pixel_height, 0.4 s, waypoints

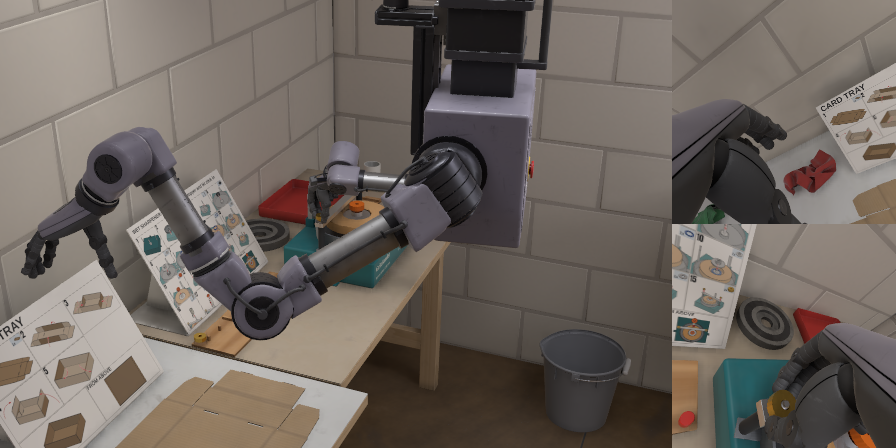R -54 1017 2195, -1 100 -1, -46 0 89, 22, tips 14 28 124, 22 64 125, 5 66 124, -12 43 56, -28 40 51. L -420 675 1270, 0 100 0, 97 0 -23, 96, tips 15 12 123, 26 -105 124, 5 -106 125, -16 -106 122, -40 -102 103. Base. Camera 1202, -1 43 90, 100 1 0

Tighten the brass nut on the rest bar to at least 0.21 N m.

R319215185501601499485t503523492i499489496m500489496r500500500l500500500 L076267527t500500500 B500500500
